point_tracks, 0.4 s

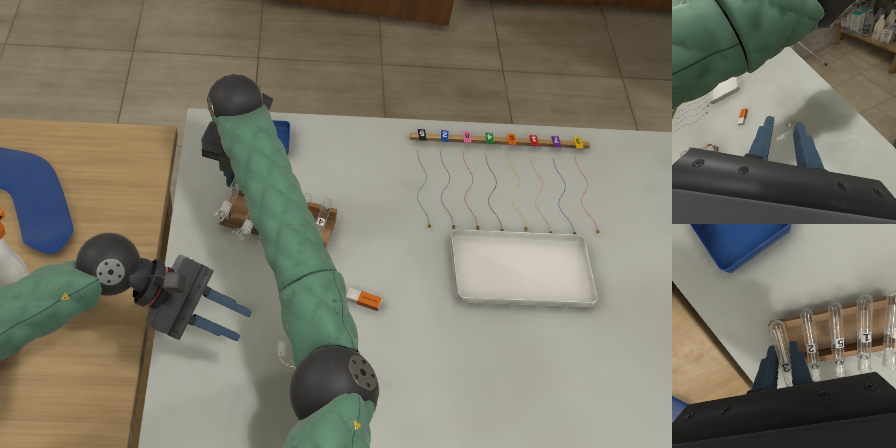R -175 -77 1532, -7 56 82, 96 27 -10, 17. L -148 147 1278, 82 43 38, -43 90 -9, 28. Camera 1254, 7 -61 -79
0: (235.5, 136.8, 1.434)
1: (227.5, 177.3, 1.534)
2: (246.8, 182.8, 1.531)
10: (163.8, 288.7, 1.232)
11: (228.4, 336.0, 1.275)
12: (242.7, 306.6, 1.280)

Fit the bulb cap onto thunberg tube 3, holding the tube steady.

0: (235.4, 150.3, 1.463)
1: (224.6, 188.5, 1.564)
2: (251.3, 195.9, 1.558)
10: (164.2, 288.8, 1.232)
11: (228.8, 336.1, 1.275)
12: (243.1, 306.7, 1.280)
